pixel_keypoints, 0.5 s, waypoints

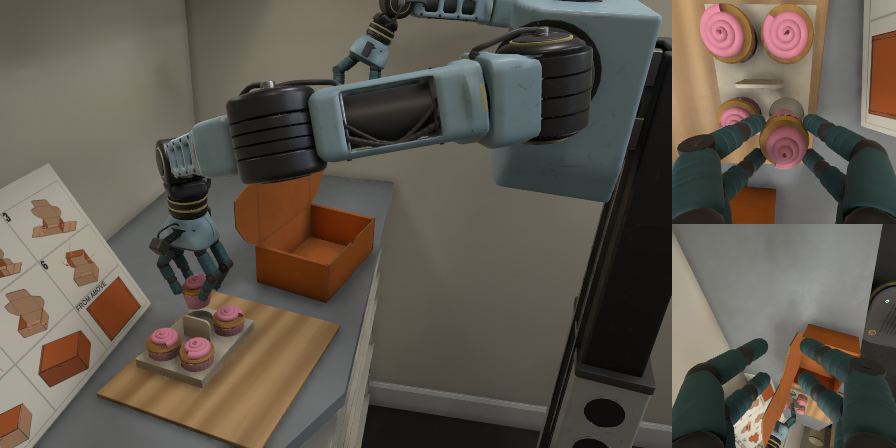R 28 -290 1251, -46 84 29, 86 51 -11, 28, tips 19 -22 131, 19 22 131, -19 21 131, -19 -21 131. L -232 101 921, -2 89 45, -93 -18 31, 33, tips 19 25 130, 19 -24 130, -19 -25 131, -19 25 130. Base. Camera 1463, 3 -89 -45

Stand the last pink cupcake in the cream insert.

R537234500502300500521315500t500500500i500500500m500500500r500500500 L355508508351599505370607510t500498499i500504499m500505498r500496499 B500500500
